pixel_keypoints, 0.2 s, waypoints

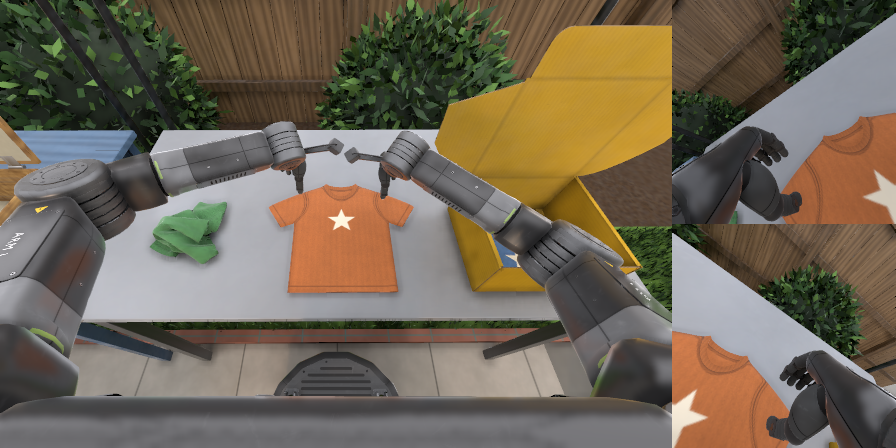R 129 -105 724, 0 56 83, 13 -82 56, 52, tips 15 13 124, 21 81 125, 4 81 125, -12 81 122, -28 83 109. L -98 -118 712, 0 57 82, 14 81 -57, 52, tips 15 -13 124, 21 -80 126, 4 -80 125, -12 -81 122, -27 -83 109. Base. Head 0 54. Camera 630, 0 -57 -82

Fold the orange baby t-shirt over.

R552391531544458524546426529t500500500i500500500m500501500r500500500 L458387540465451540463426531t500500500i500500500m500500500r500500500l500500500 B500500500 E500499
